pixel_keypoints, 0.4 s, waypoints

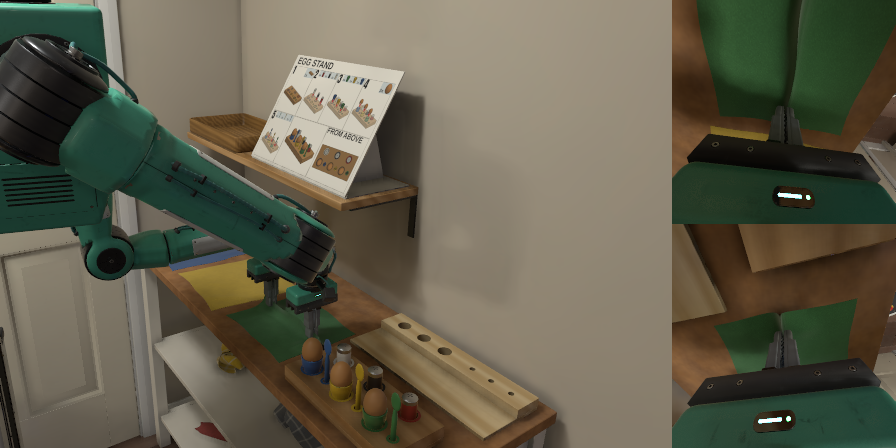R -56 248 1349, -2 93 38, -82 20 -54, 2. L -164 194 1486, -3 93 37, -80 20 -56, 2. Base. Camera 741, 3 -93 -35

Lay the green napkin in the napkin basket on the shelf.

R449508430468571445462577449 L409472435419539451430529451 B500500500
